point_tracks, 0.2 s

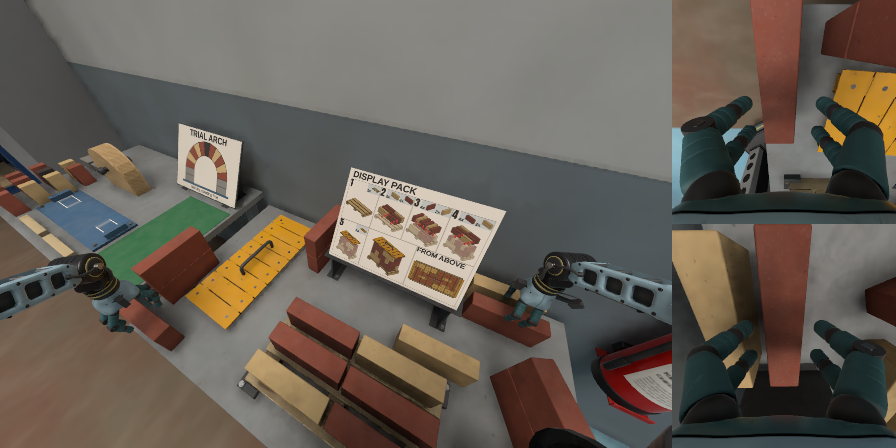R 536 254 671, 0 71 71, -48 62 -62, 62, tips 19 -39 131, 19 39 131, -19 39 131, -19 -40 131. L -567 257 648, 0 71 71, 48 -62 62, 65, tips 19 41 131, 19 -41 131, -19 -41 131, -19 41 131. Base. Camera 780, 0 -71 -71
0: (540.1, 287.7, 0.586)
1: (513.9, 296.5, 0.696)
2: (514.3, 320.0, 0.645)
3: (0.019, -0.039, 0.131)
4: (0.019, 0.039, 0.131)
5: (-0.019, 0.039, 0.131)
6: (-0.019, -0.040, 0.131)
10: (109.4, 291.3, 0.563)
11: (153.5, 299.4, 0.674)
12: (123.3, 325.1, 0.621)
13: (0.019, 0.041, 0.131)
14: (0.019, -0.041, 0.131)
15: (-0.019, -0.041, 0.131)
16: (-0.019, 0.041, 0.131)
base: (0.000, 0.000, 0.000)

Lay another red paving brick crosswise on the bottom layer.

0: (539.7, 287.9, 0.587)
1: (513.6, 296.5, 0.697)
2: (514.0, 320.2, 0.646)
4: (0.019, 0.040, 0.131)
5: (-0.019, 0.040, 0.131)
6: (-0.019, -0.039, 0.131)
10: (104.2, 291.6, 0.578)
11: (148.0, 299.3, 0.690)
12: (118.1, 324.7, 0.636)
